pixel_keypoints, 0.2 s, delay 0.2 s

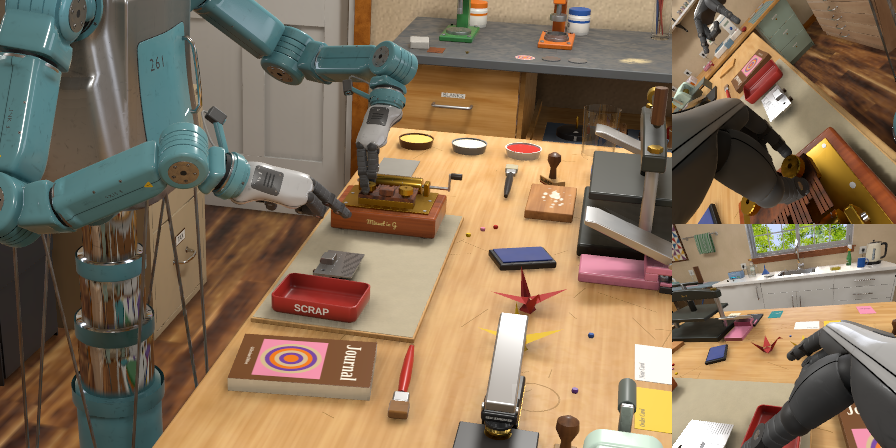R -41 -22 1625, 32 37 87, 92 11 -38, 72, tips 15 -12 123, 16 106 124, 6 44 75. L 59 -74 2008, -2 93 36, 24 -34 91, 18, tips 16 -24 125, 16 -68 125, 6 -44 72. Base. Camera 755, 2 -93 -36

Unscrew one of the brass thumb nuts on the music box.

R441426500444471499499481501t500500500i500500500m500499501 L534341500533434497530440503t485489499i514511499m500500500 B500500500
